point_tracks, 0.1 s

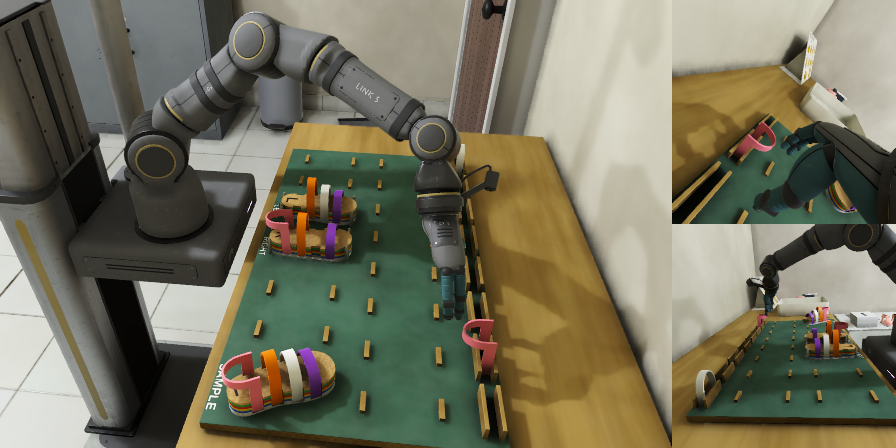R 167 99 766, 14 80 58, -10 60 -80, 63, tips 13 1 104, 18 77 105, 4 77 105. Base. Camera 650, 1 -79 -61
0: (450.2, 224.8, 0.696)
1: (449.7, 272.5, 0.799)
2: (454.0, 313.4, 0.733)
3: (0.013, 0.001, 0.104)
4: (0.018, 0.077, 0.105)
5: (0.004, 0.077, 0.105)
base: (0.000, 0.000, 0.000)

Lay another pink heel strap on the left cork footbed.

0: (484.7, 245.0, 0.663)
1: (481.1, 291.6, 0.766)
2: (488.0, 336.6, 0.699)
4: (0.017, 0.078, 0.105)
5: (0.004, 0.078, 0.105)
